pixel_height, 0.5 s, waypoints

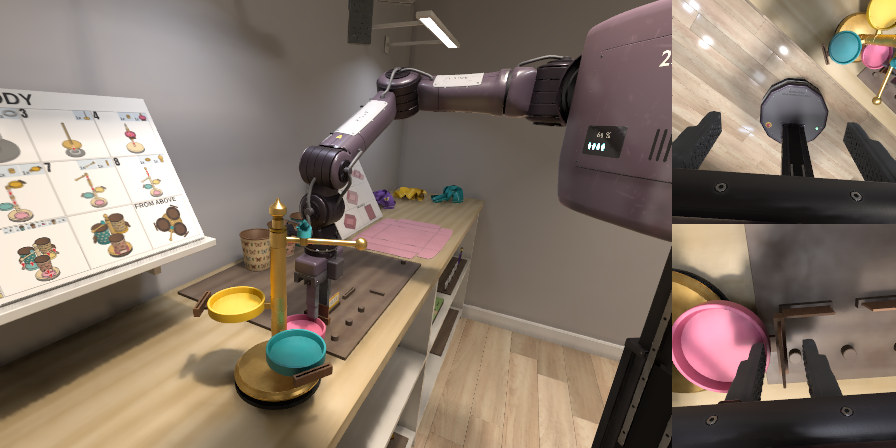R -20 367 619, -1 100 0, 48 0 88, 32. L 25 -78 286, 0 100 0, -12 0 99, 110. Base. Camera 443, 1 29 96, 100 -4 0

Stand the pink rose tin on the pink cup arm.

R317306077500500500506 L374009521500500500500 B500500500
